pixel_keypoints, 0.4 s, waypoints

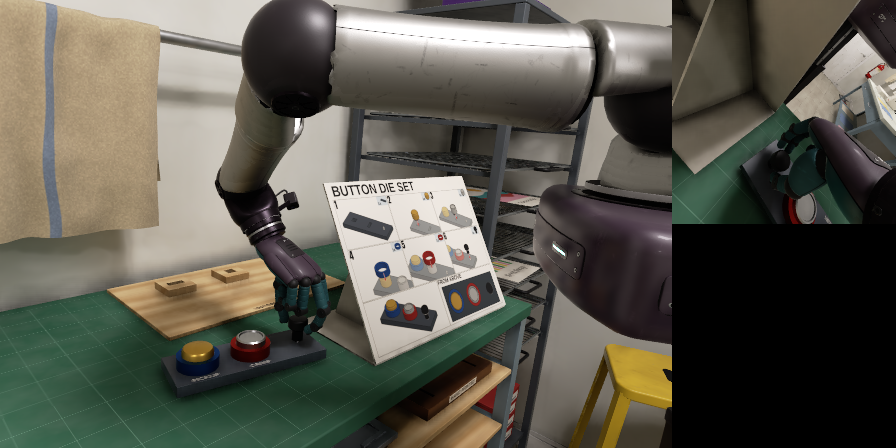R -60 152 726, -8 97 22, 86 18 -47, 36, tips 15 21 124, 24 73 125, 6 73 125, -10 40 66, -22 39 60. Base. Camera 369, 7 -97 -22

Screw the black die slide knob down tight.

R465533500445643466476638532t500505500i500496500m500496500l500500500
